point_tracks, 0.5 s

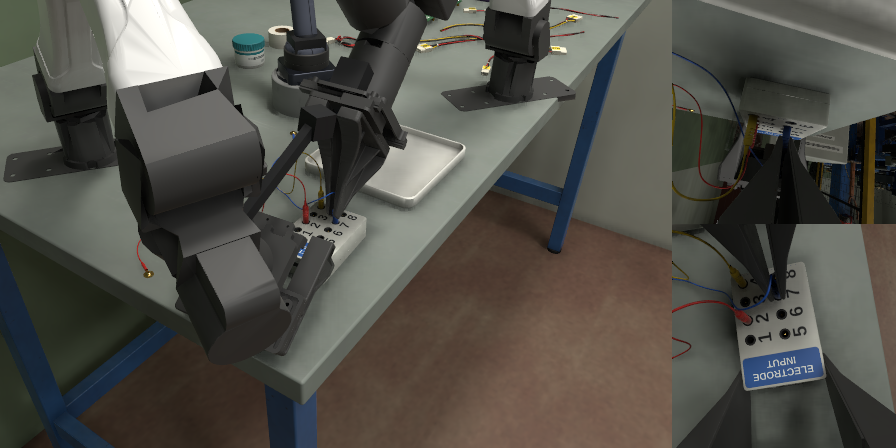R -35 31 586, 27 39 88, 87 29 -39, 60. L 1 -18 613, -39 91 -15, 87 31 -38, 5. Camera 1245, 1 -80 -60
0: (248.7, 202.9, 0.481)
1: (263.6, 242.8, 0.602)
2: (334.6, 268.8, 0.571)
10: (381.4, 98.9, 0.631)
11: (346.7, 208.4, 0.608)
12: (325.2, 201.1, 0.617)

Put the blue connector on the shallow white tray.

0: (248.8, 203.0, 0.481)
1: (268.0, 244.3, 0.600)
2: (329.9, 267.1, 0.573)
10: (383.1, 68.5, 0.611)
11: (341.0, 174.8, 0.579)
12: (322.7, 168.7, 0.586)
